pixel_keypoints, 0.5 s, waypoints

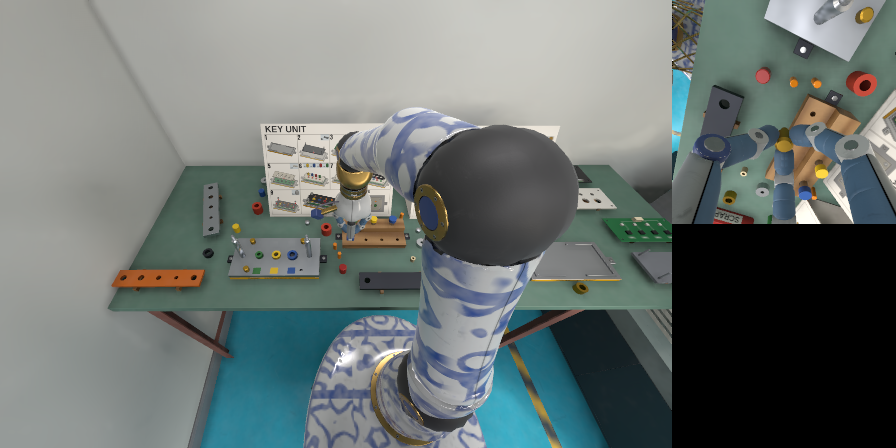R 40 19 676, 1 61 79, 10 -79 61, 11, tips 0 -14 146, 12 7 146, -10 6 146. Base. Camera 688, 0 -61 -79

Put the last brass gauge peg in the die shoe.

R466484454470534464472524455t500510495i488492493m512493493 B500500500
